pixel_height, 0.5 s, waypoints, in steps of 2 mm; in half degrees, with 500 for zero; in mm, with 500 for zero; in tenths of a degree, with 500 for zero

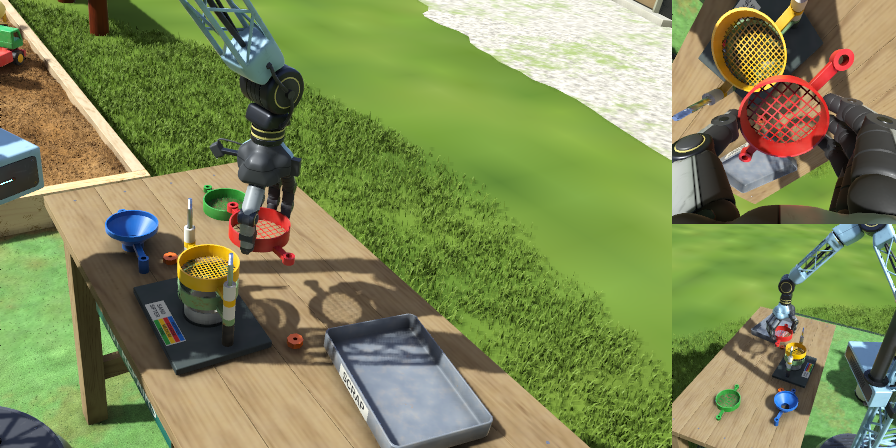R -64 682 1087, -1 100 0, 25 1 97, 108, tips 0 -67 176, 30 58 178, 0 64 178, -30 57 178. Base. Camera 1652, 6 52 85, 99 -12 0

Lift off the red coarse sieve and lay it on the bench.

R332263426500478498485t500521500i500490499m500483500r500492500
